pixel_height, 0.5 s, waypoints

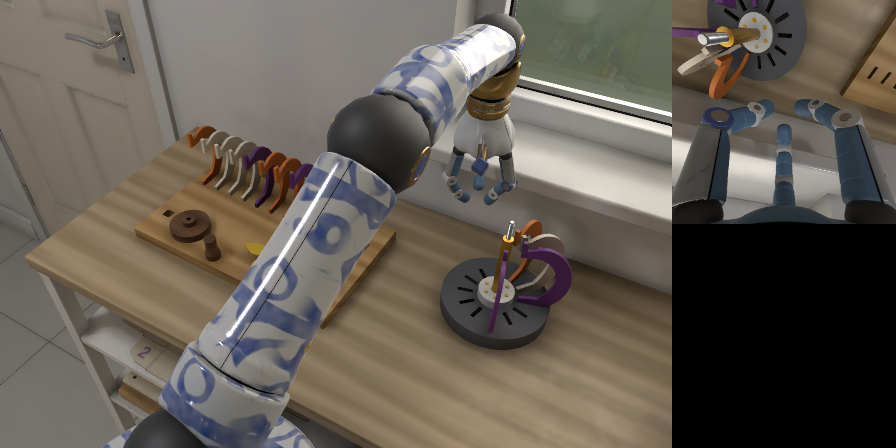R 211 630 753, 4 100 0, -72 4 70, 25, tips 0 -21 147, 18 11 147, -18 11 147. Base. Camera 816, -1 68 73, 100 2 0

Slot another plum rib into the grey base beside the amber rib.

R362161185501484503499t500500501i500500500m499500500 B500500500
